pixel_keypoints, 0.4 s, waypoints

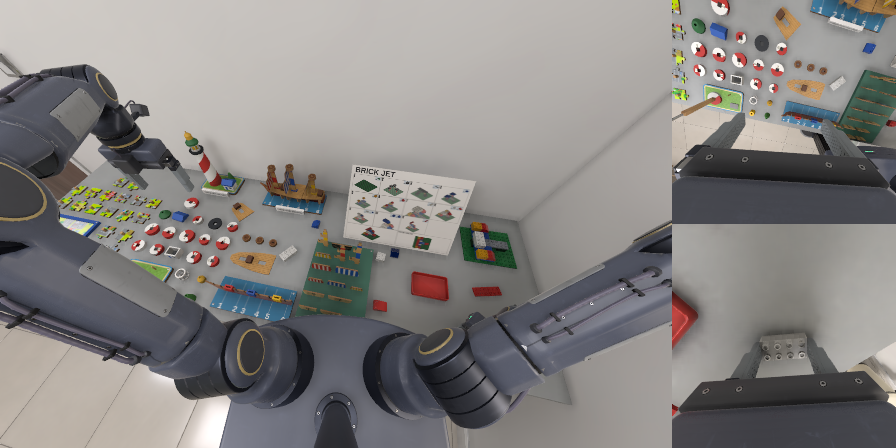R 422 360 704, 0 56 83, 66 62 -42, 63. L -428 -98 561, 0 57 82, 100 5 -3, 110. Base. Camera 805, 0 -56 -83

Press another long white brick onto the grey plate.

R659646492626643490647672495 L293379500355442500305439500 B500500500
